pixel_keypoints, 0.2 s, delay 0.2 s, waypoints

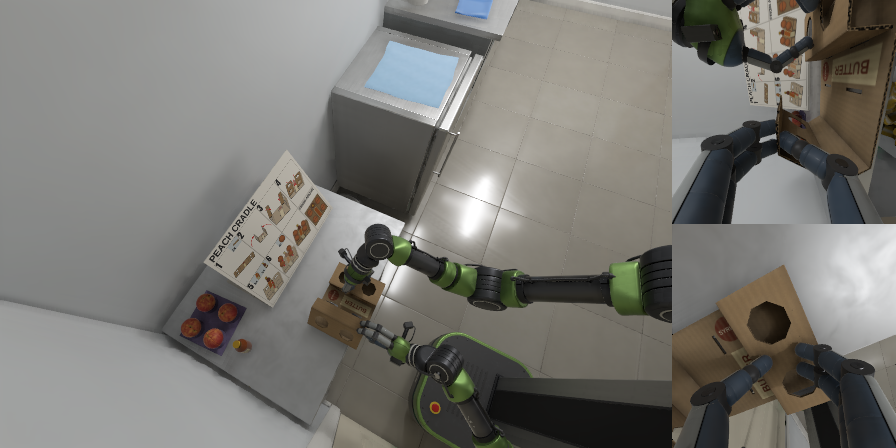R 67 188 997, 3 44 90, 74 -61 27, 25, tips 0 -21 146, 12 20 146, -12 20 146. L 78 307 901, -89 -40 23, -4 56 83, 0, tips 0 2 142, 12 -14 146, -12 -11 145. Base. Camera 1036, -4 -44 -90

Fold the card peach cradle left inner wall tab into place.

R521571509514594507526578509t500498500i500502501m500503502 L566675533527650527530642537t500481489i500521490m500514494 B500500500
